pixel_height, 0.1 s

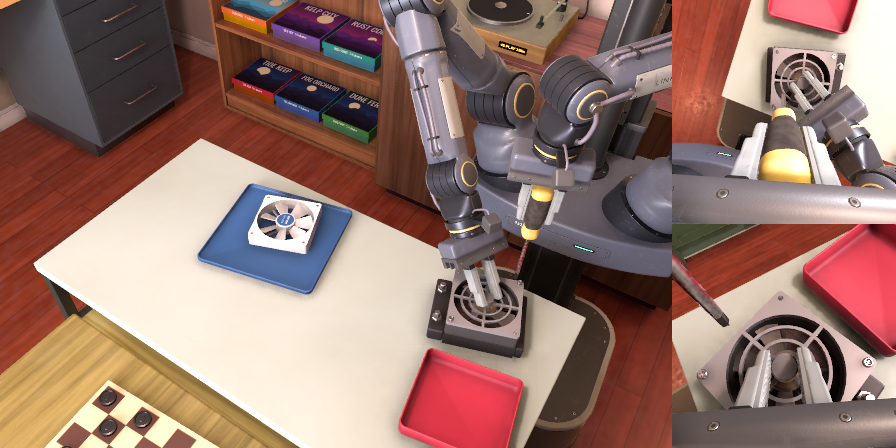R 270 881 682, 32 77 -55, -87 0 -50, 24. L 307 674 682, 0 100 0, -96 0 27, 31. Base. Camera 963, 0 72 70, 100 0 0

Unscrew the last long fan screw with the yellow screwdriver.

R487294083500500500486 L527219288500559500486 B500500500
